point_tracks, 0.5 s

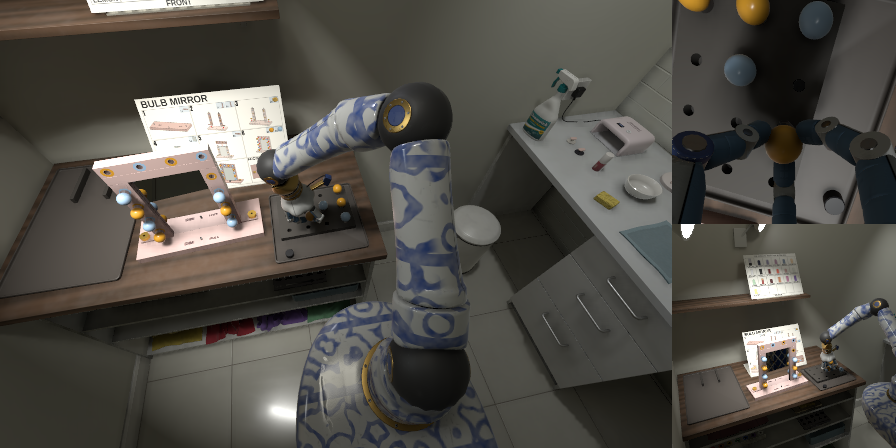R -75 -25 842, 22 38 90, -6 93 -38, 23, tips 0 -20 146, 17 9 146, -17 10 146. Base. Head -10 55. Camera 755, 0 -57 -82
0: (294.8, 195.1, 0.734)
1: (309.7, 207.6, 0.850)
2: (308.4, 221.2, 0.834)
3: (0.000, -0.020, 0.146)
4: (0.017, 0.009, 0.146)
5: (-0.017, 0.010, 0.146)
base: (0.000, 0.000, 0.000)
head: (-0.171, 0.964)

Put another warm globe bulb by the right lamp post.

0: (266.2, 218.4, 0.720)
1: (289.8, 212.2, 0.832)
2: (294.2, 220.9, 0.828)
3: (0.000, -0.010, 0.142)
4: (0.004, 0.002, 0.139)
5: (-0.005, 0.003, 0.140)
head: (-0.169, 0.964)
